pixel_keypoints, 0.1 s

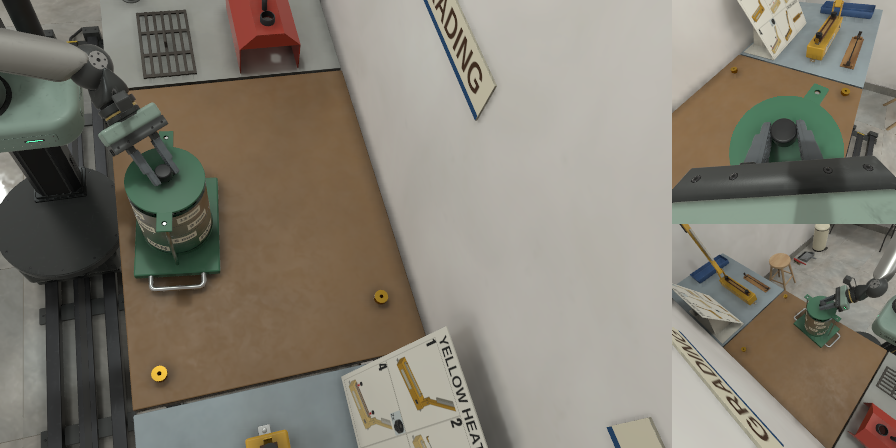R -326 -95 1041, 48 82 32, -71 58 -41, 31. Base. Camera 1149, 13 -45 -88

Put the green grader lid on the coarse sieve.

R290343504337417501319434505
